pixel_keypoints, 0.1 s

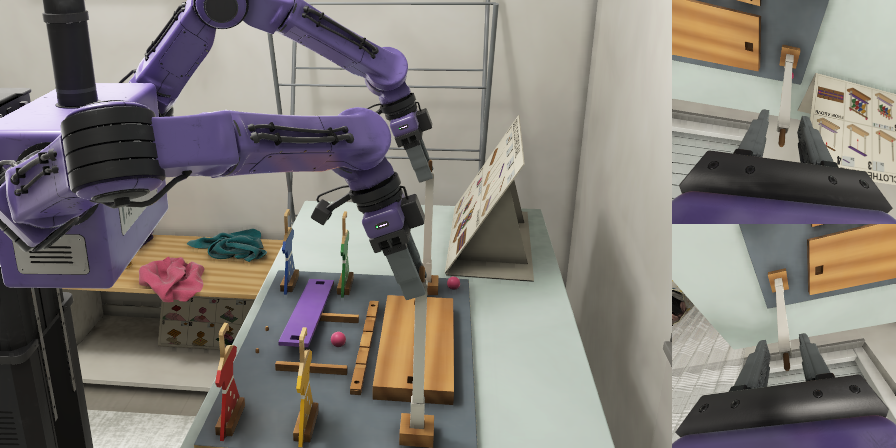R 107 78 1050, 39 87 30, 14 -37 92, 43. L 175 -105 1499, 39 87 30, 14 -37 92, 42. Base. Camera 740, -1 -93 -37

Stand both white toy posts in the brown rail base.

R554500510584627513586599507 L572359507593435504593448509 B500500500
